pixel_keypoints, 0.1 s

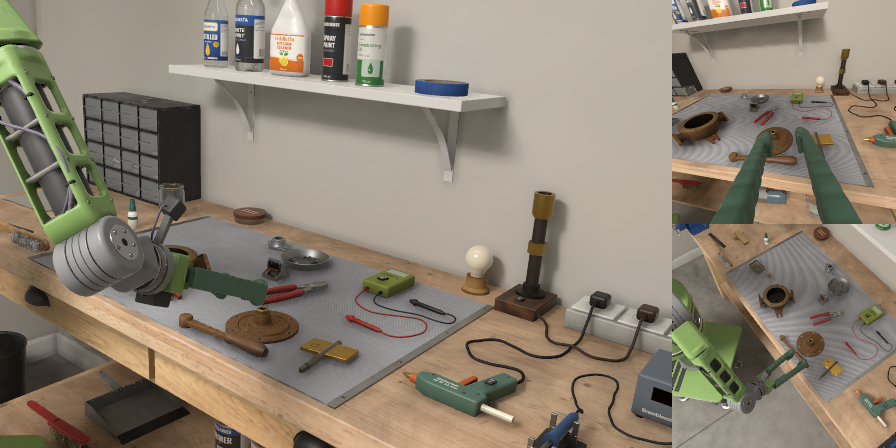R -159 103 1073, 38 21 90, 91 12 -40, 47. Camera 549, 5 -96 -28

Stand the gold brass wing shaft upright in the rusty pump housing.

R384601494412614490439624494
